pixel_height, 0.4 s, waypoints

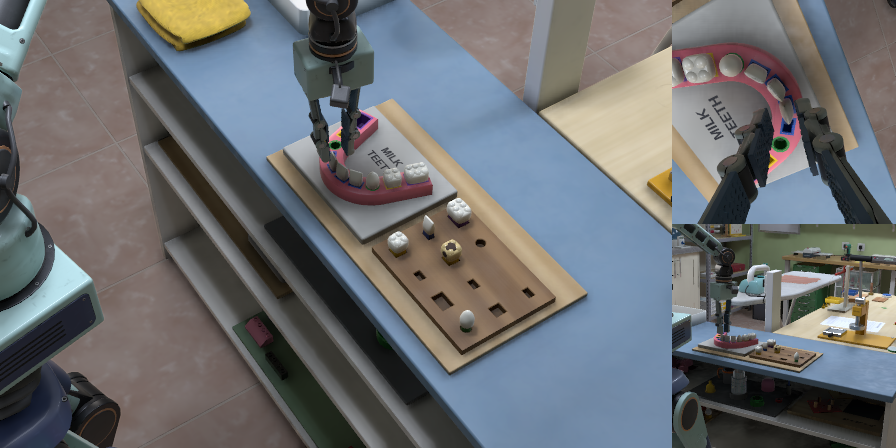R -22 1139 1138, 0 100 1, -93 0 -37, 24. Base. Camera 1239, -1 76 65, 100 2 0

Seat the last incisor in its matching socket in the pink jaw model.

R423197094499480500500 B500500500
